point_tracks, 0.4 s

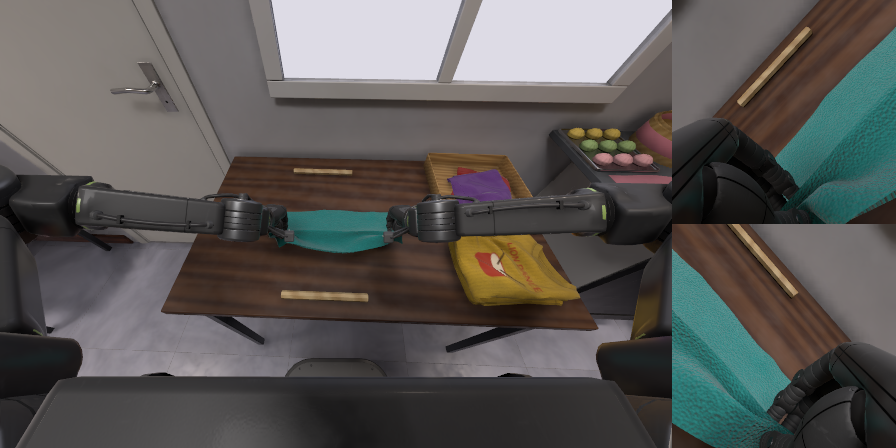R 148 22 580, 0 59 81, -14 -80 58, 5, tips 13 32 103, 18 49 105, 3 49 105, -11 44 102, -23 45 92. L -140 21 582, -1 59 81, -13 80 -59, 4, tips 14 -30 104, 17 -48 106, 4 -46 105, -11 -41 103, -23 -40 92. Base. Head 0 54. Camera 1339, 0 -59 -81
0: (403.5, 200.5, 0.483)
1: (393.4, 235.5, 0.573)
2: (390.6, 227.6, 0.587)
3: (0.013, 0.032, 0.103)
4: (0.018, 0.049, 0.105)
5: (0.003, 0.049, 0.105)
6: (-0.011, 0.044, 0.102)
7: (-0.023, 0.045, 0.092)
10: (271.0, 199.9, 0.485)
11: (279.9, 235.0, 0.575)
12: (282.5, 227.2, 0.589)
13: (0.014, -0.030, 0.104)
14: (0.017, -0.048, 0.106)
15: (0.004, -0.046, 0.105)
16: (-0.011, -0.041, 0.103)
17: (-0.023, -0.040, 0.092)
base: (0.000, 0.000, 0.000)
head: (0.002, 0.941)

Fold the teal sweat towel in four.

0: (412.0, 176.3, 0.428)
1: (399.1, 218.5, 0.519)
2: (396.5, 211.9, 0.531)
3: (0.015, 0.050, 0.096)
4: (0.017, 0.037, 0.101)
5: (0.003, 0.043, 0.102)
6: (-0.011, 0.043, 0.102)
10: (263.3, 175.7, 0.430)
11: (274.7, 217.9, 0.521)
12: (277.2, 211.3, 0.533)
13: (0.014, -0.050, 0.096)
14: (0.017, -0.034, 0.101)
15: (0.004, -0.039, 0.102)
16: (-0.010, -0.040, 0.102)
head: (0.004, 0.940)
